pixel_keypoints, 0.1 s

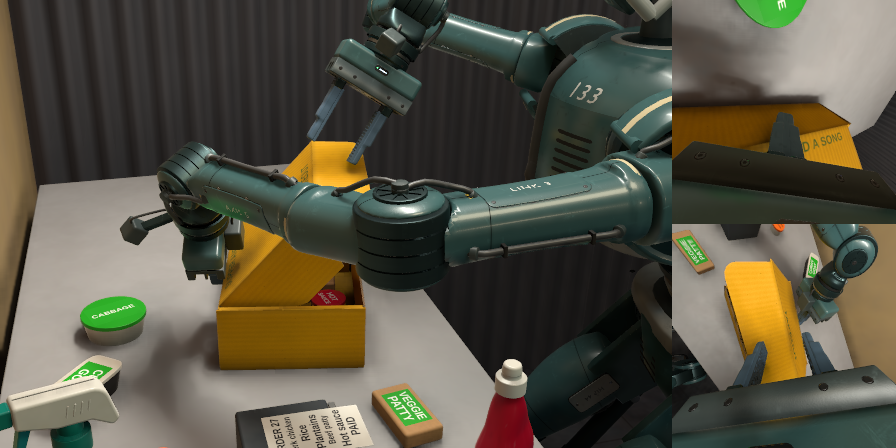R -1 -103 1043, -50 86 7, -85 -48 -24, 50. L -159 68 1098, 3 59 81, -2 -81 59, 0. Base. Camera 577, 0 -92 -40

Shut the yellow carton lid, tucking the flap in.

R552290512527430511481390511 L368495500383562501382585499 B500500500
